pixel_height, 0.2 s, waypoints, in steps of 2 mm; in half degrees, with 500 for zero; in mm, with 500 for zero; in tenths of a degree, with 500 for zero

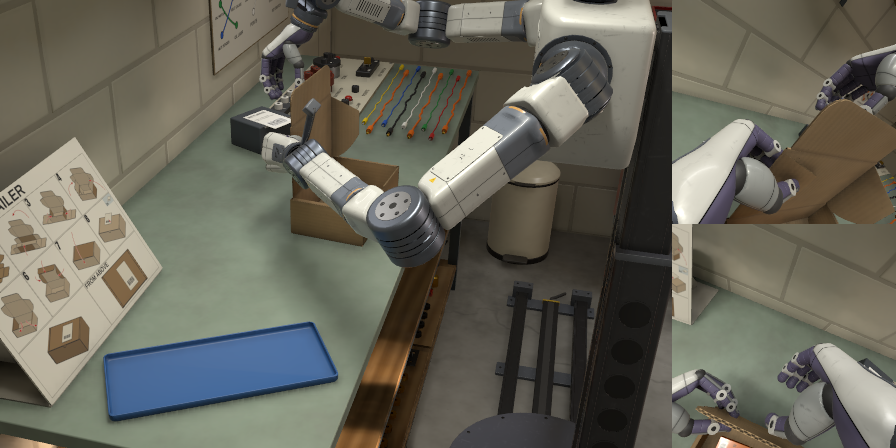R -99 587 1685, 14 93 -33, -90 26 34, 41, tips 15 19 124, 21 75 126, 4 74 126, -12 76 122, -28 78 109. L -76 677 1619, 32 34 89, 94 2 -35, 2, tips 16 -31 124, 21 -49 124, 4 -48 126, -12 -52 120, -27 -50 109. Base. Camera 1704, 1 47 88, 100 -1 0

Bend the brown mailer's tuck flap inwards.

R295092559497500492499t500501500i500500500m500500500r500500500l500499499 L295146510499500500498t493475490i499514493m502513493r500500500l499501501 B500500500
